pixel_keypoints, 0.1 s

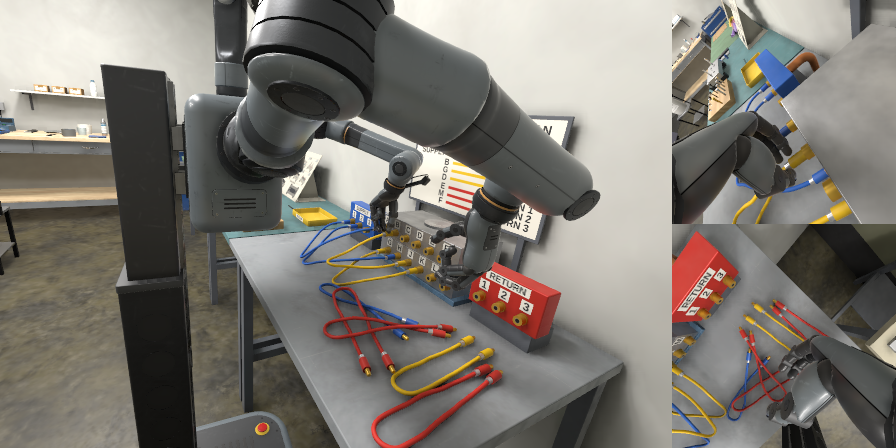R 196 59 604, -49 22 85, 18 97 -14, 47, tips 17 15 124, 26 79 125, 6 79 125, -13 41 66. L 160 14 1062, -1 99 10, 48 9 -87, 17, tips 17 -29 122, 25 -64 124, 6 -63 124, -13 -42 57. Base. Camera 1279, 8 -95 -30

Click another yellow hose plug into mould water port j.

R664530499601518500609575498t500500500i500500500r500500499 L544444478547502476537498493t500511501i501490500m500488500r500501505
